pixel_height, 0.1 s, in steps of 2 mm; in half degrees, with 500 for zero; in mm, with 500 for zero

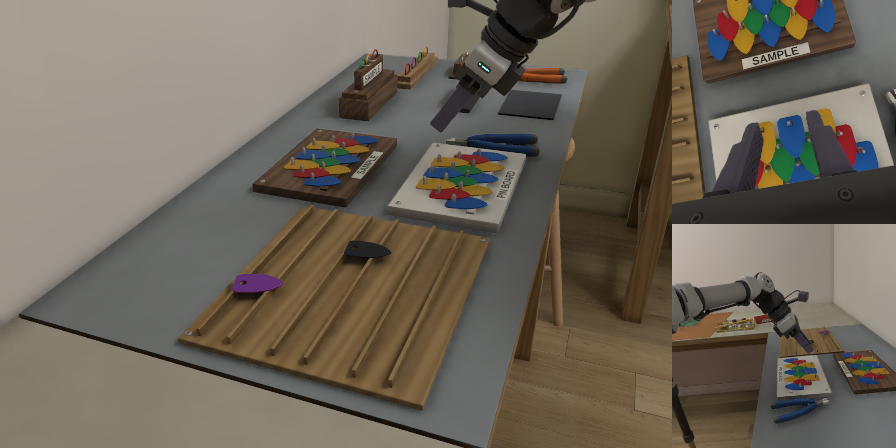R 142 322 848, -51 83 23, 40 0 92, 40. Camera 1230, -2 50 86, 100 4 0

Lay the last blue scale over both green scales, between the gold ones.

R449090472500500500500
